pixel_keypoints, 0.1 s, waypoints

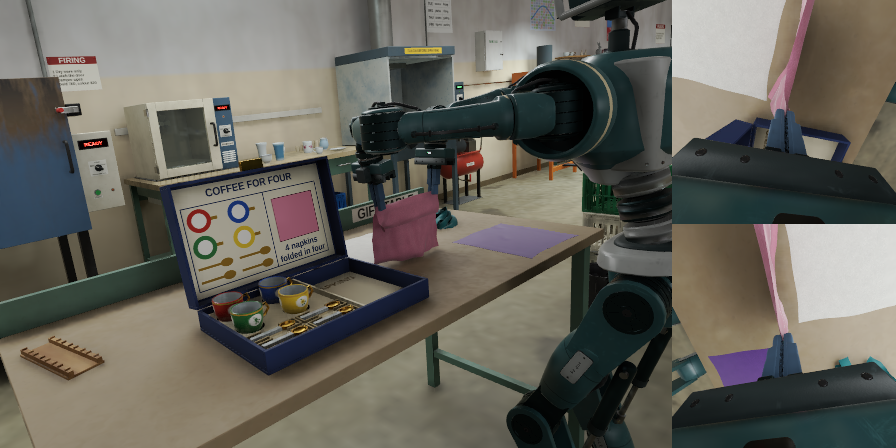R 282 -98 1418, -2 99 14, -64 -12 76, 2. L 115 -48 1284, 22 92 32, 64 11 -76, 2. Base. Camera 449, -10 -97 -24

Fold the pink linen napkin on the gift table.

R596380499596443503592442498 L533399499542465502539465498 B500500500
